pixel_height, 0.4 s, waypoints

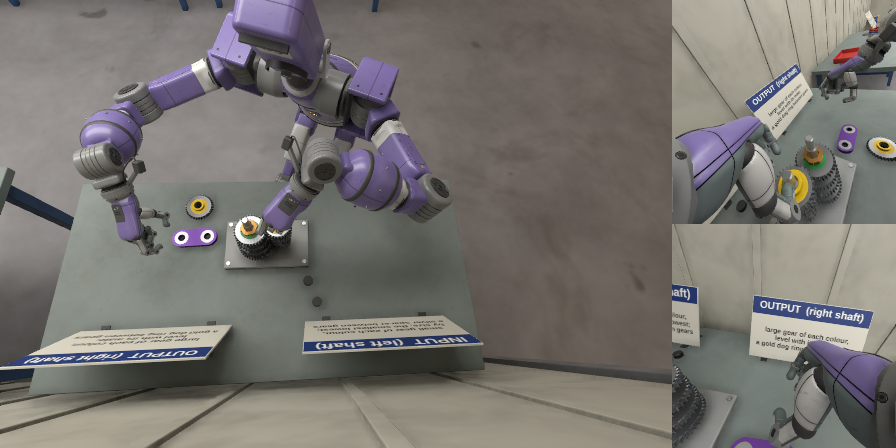R -388 791 253, 45 89 -5, -11 0 -99, 28, tips 15 17 109, 16 76 110, 6 44 73, -10 40 65. L -105 718 283, -21 97 15, 57 0 82, 28, tips 16 -17 107, 16 -77 108, 6 -43 74, -10 -40 66. Base. Camera 944, 6 93 35, 100 -6 0

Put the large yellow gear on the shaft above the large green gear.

R180201066502497521499t501500498i500500497m500500501r500500501 L274217225500500500501t500500500i500501500m500500500r500500500 B500500500
